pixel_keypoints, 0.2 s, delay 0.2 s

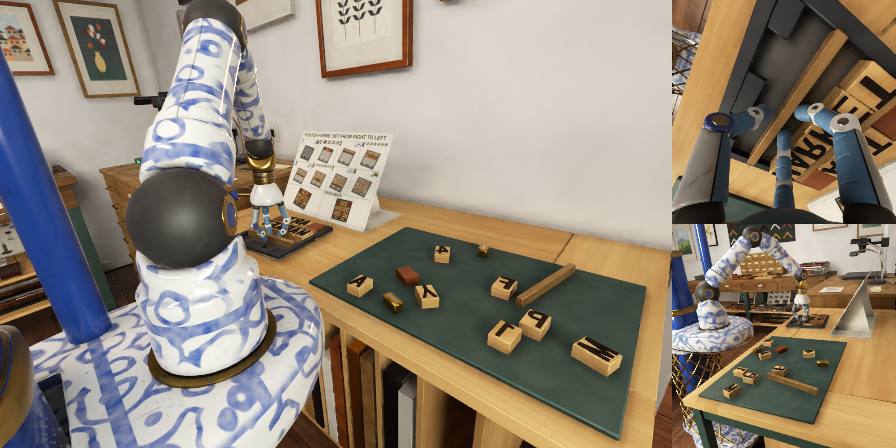R -184 28 911, 5 94 35, 61 -30 73, 30, tips 0 -24 147, 20 11 147, -19 11 146. Base. Camera 372, -7 -93 -36

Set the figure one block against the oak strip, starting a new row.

R418455466427518496441500493t500496499i500500500m500500500 B500500500
